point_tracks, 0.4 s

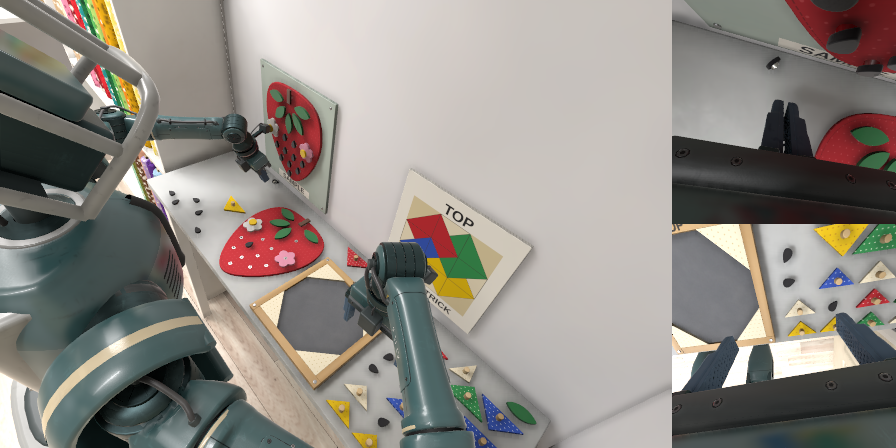R 68 203 623, -9 70 70, 72 54 -45, 110. L -227 -148 1085, 19 49 85, 68 56 -47, 4. Base. Camera 742, 9 -71 -70
0: (385.5, 298.4, 0.539)
1: (346.5, 311.4, 0.652)
2: (401.5, 360.5, 0.595)
10: (247.6, 150.4, 0.983)
11: (265.2, 177.8, 1.079)
12: (260.8, 174.1, 1.091)
base: (0.000, 0.000, 0.000)

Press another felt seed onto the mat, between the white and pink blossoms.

0: (385.6, 298.7, 0.539)
1: (346.5, 311.6, 0.652)
2: (401.5, 360.8, 0.595)
10: (254.1, 153.6, 1.033)
11: (273.2, 177.7, 1.131)
12: (268.4, 173.6, 1.144)
